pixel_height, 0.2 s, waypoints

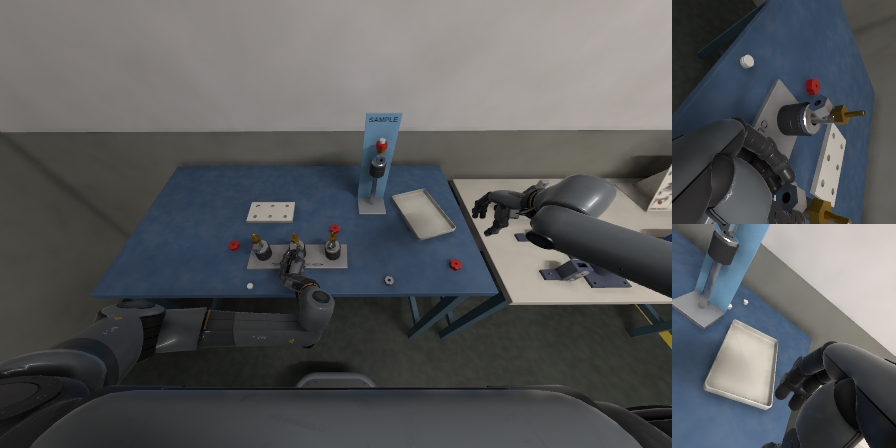R 400 474 376, -1 100 0, 0 0 100, 43, tips 16 17 123, 26 77 124, 6 76 124, -13 40 67. L -131 606 361, 0 0 100, 70 -72 0, 26, tips 16 -25 123, 25 -67 124, 6 -67 125, -14 -43 56. Base. Head 0 52. Camera 697, 0 79 62, 100 0 0

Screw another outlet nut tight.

R483221223500498500501t500499500i500500500r500500499 L293253091501500404510t500504500i501495500m500494500r500503509 B500500499 E498500
